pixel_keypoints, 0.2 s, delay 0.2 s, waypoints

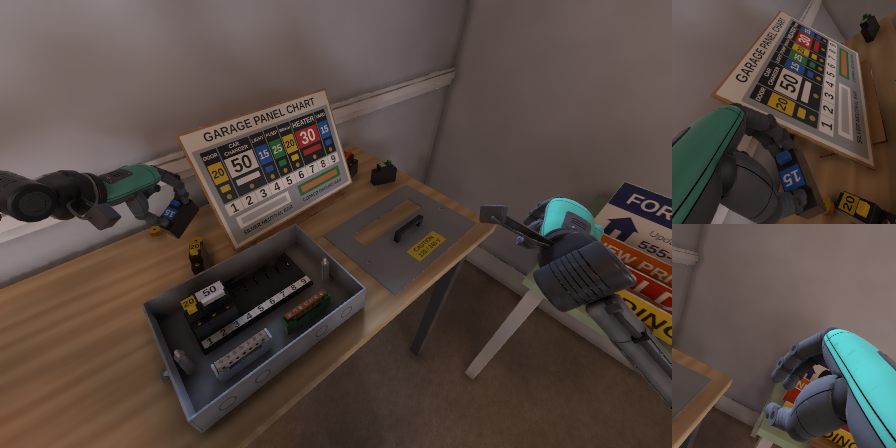R 332 13 505, 13 24 96, 63 -77 11, 20, tips 15 29 124, 24 64 125, 6 65 126, -10 40 66, -21 39 60. L -320 -31 570, 10 45 89, -37 84 -38, 38, tips 15 -19 124, 25 -72 126, 7 -72 125, -10 -42 56, -22 -41 51. Base. Camera 533, 1 -73 -68

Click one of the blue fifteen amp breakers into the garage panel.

R735480500685521500696498499t500500500i500500500m500500500r500500500l501500499 L316456386342517423367508391t502472493i498515497m499513496r500500500l501500501 B500500500
